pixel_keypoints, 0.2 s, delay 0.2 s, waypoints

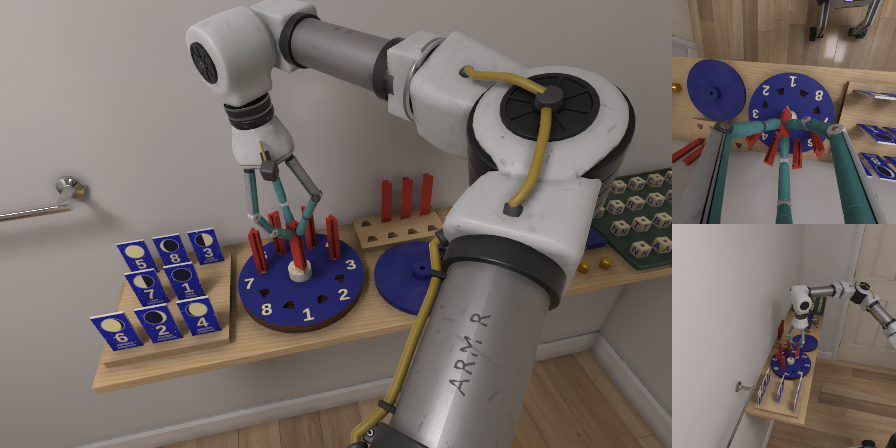R -71 9 661, 18 72 66, -95 -3 30, 9, tips 0 -11 198, 6 4 199, -12 7 199. Base. Camera 592, -7 -77 -64

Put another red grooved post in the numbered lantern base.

R389450530422539517406533526t500514495i480489491m522487490 B500500500
